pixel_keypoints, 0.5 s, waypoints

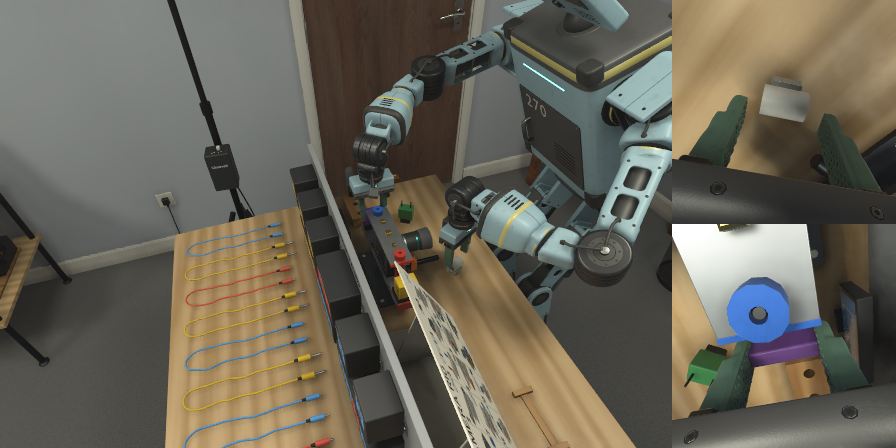R 104 -36 1210, 9 73 68, -97 23 -12, 49. L 324 83 1153, 10 73 67, -73 51 -45, 59. Base. Camera 937, -9 -73 -68

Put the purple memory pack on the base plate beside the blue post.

R534430501545476501526484502 B500500500
